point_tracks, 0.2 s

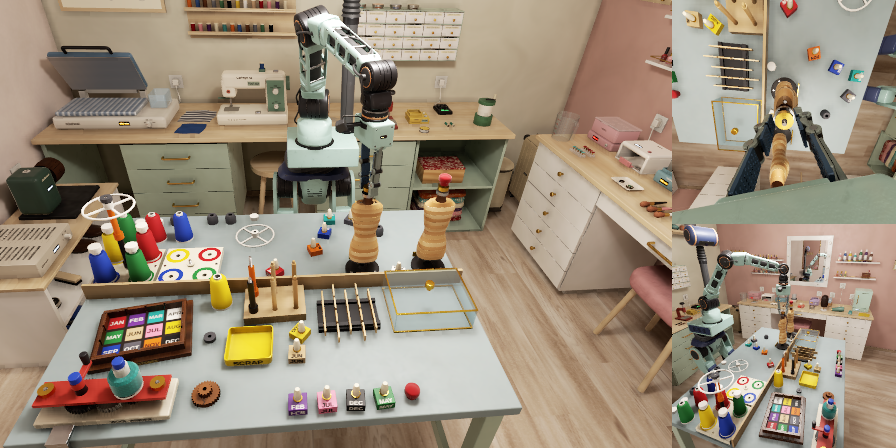R 87 -104 1085, -3 82 57, -43 -52 74, 36. Base. Camera 1683, 3 -82 -57
0: (371.5, 141.2, 1.017)
1: (373.3, 188.5, 1.064)
2: (362.8, 178.9, 1.105)
base: (0.000, 0.000, 0.000)

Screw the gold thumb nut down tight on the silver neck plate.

0: (371.6, 141.2, 1.017)
1: (376.9, 187.2, 1.071)
2: (359.4, 180.2, 1.099)
